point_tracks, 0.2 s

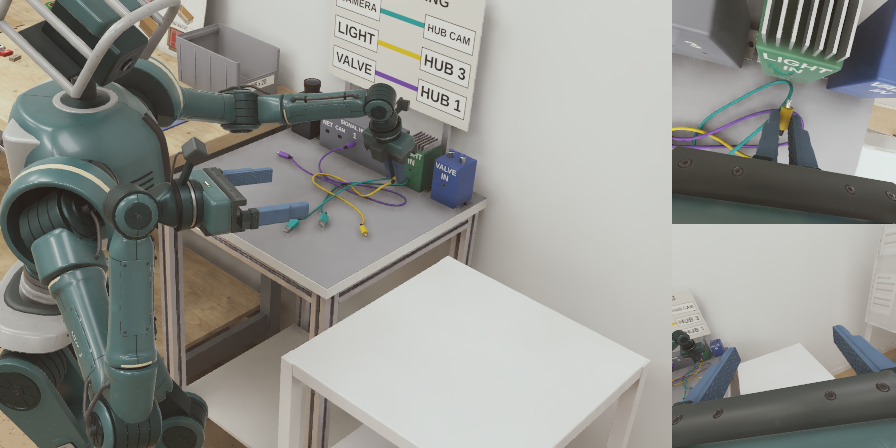R -75 -43 1355, 89 -13 44, 45 42 -79, 110. L 133 -109 2193, 20 68 71, 73 38 -57, 12. Base. Camera 1100, 6 -85 -52
0: (196.0, 201.4, 1.302)
1: (261.1, 173.1, 1.406)
2: (299.9, 210.7, 1.303)
10: (386.4, 132.9, 2.108)
11: (400.7, 175.9, 2.184)
12: (389.7, 170.9, 2.202)
base: (0.000, 0.000, 0.000)

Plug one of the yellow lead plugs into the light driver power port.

0: (195.9, 201.6, 1.302)
1: (261.0, 173.1, 1.406)
2: (299.8, 210.8, 1.303)
10: (387.8, 133.5, 2.113)
11: (399.9, 175.5, 2.192)
12: (393.0, 172.3, 2.204)
